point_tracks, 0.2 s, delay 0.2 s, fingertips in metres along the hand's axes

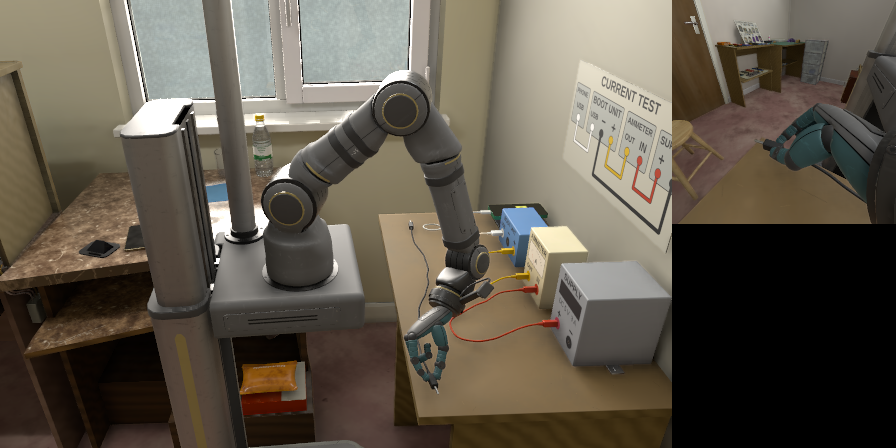R 160 252 910, 13 96 -24, -98 9 -15, 0, tips 13 31 103, 13 49 104, 6 36 54. Base. Camera 693, -3 -88 -47
0: (418.3, 302.1, 0.939)
1: (435.9, 372.7, 0.912)
2: (424.4, 374.3, 0.909)
3 thumb: (0.013, 0.031, 0.103)
4 index: (0.013, 0.049, 0.104)
5 middle: (0.006, 0.036, 0.054)
base: (0.000, 0.000, 0.000)

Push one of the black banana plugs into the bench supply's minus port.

0: (425.3, 289.3, 0.938)
1: (454.0, 355.6, 0.918)
2: (444.3, 359.2, 0.910)
3 thumb: (0.015, 0.049, 0.095)
4 index: (0.017, 0.031, 0.095)
5 middle: (0.006, 0.037, 0.053)
